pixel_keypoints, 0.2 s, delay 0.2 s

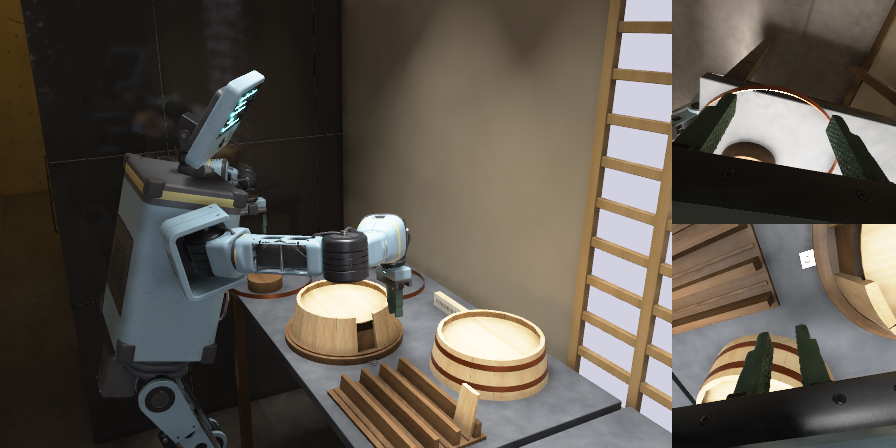R 154 223 1600, 7 98 17, -37 -13 92, 24. L -312 29 2283, 2 95 30, 89 -16 44, 88. Base. Camera 884, -1 -95 -32

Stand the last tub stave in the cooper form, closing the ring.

R587590434585667430585657438 L413463500 B500500500
